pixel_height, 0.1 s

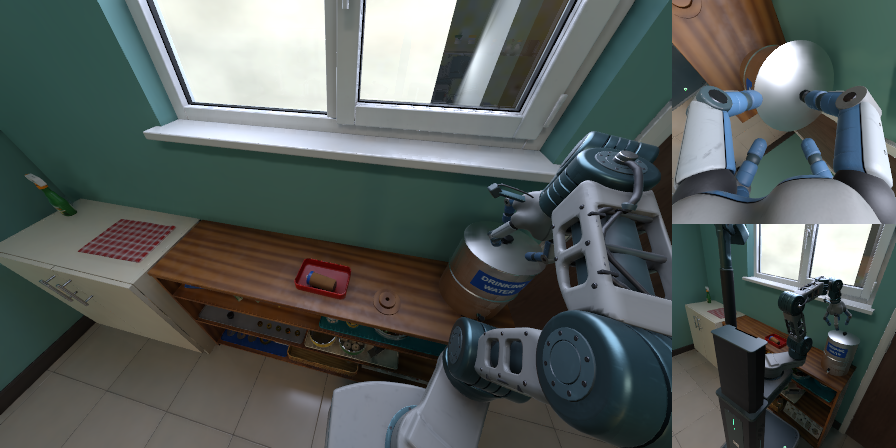R 442 384 378, 26 90 34, 95 -30 7, 80, tips 0 -50 157, 49 0 157, 0 49 157, -49 0 157. Base. Camera 768, 0 67 74, 100 0 0

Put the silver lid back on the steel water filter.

R519240392504501496511t500494500i508500500m500507500r494500500 B500500500
